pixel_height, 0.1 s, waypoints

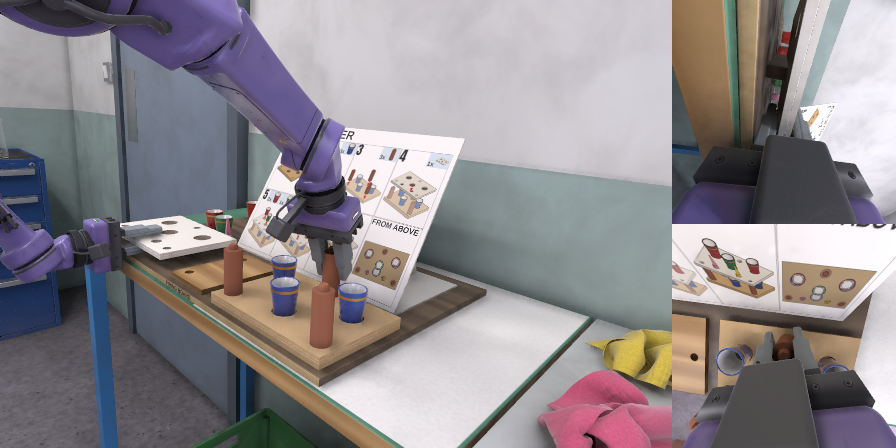R 11 233 645, 18 91 36, 89 0 -45, 27. L -355 268 860, 70 0 72, 0 -100 0, 22. Base. Camera 307, 1 25 97, 100 -6 0

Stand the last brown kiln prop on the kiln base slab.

R333266073500500500525 L153236039500500499478 B499500499
